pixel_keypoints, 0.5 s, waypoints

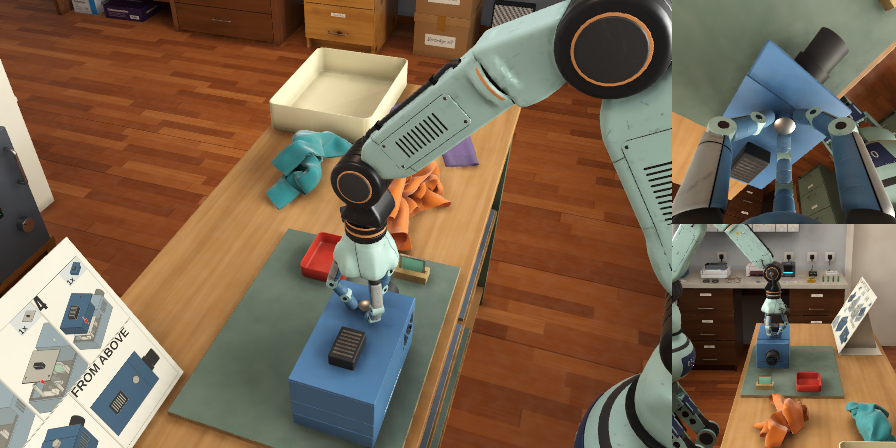R 47 126 995, 3 77 63, 97 12 -20, 26, tips 0 -21 146, 18 10 147, -18 10 147. Base. Camera 1679, -2 -77 -64

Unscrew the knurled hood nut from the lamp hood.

R529532500521616498537620502t500512496i483491493m516491492 B500500500
